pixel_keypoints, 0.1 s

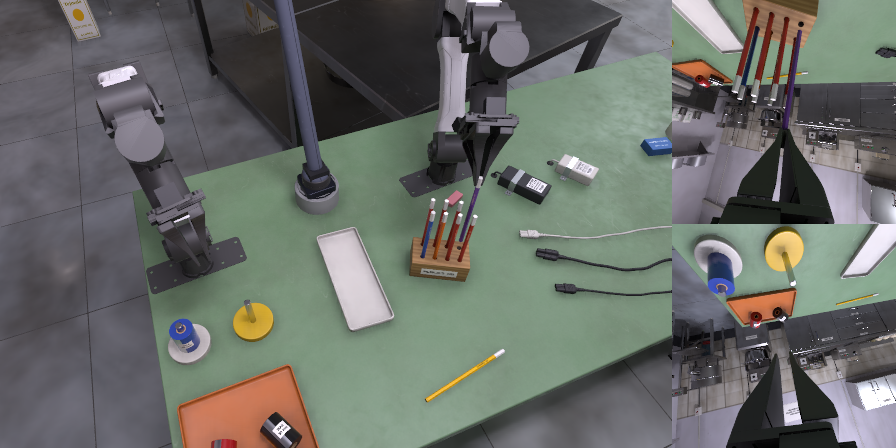R -209 52 717, 43 90 11, 86 -44 27, 15. L 243 -77 787, -5 100 -4, 100 5 -7, 6. Camera 1620, -1 -62 -78

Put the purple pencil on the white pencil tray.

R330444500355556500376540500 L641311496644415497633415497
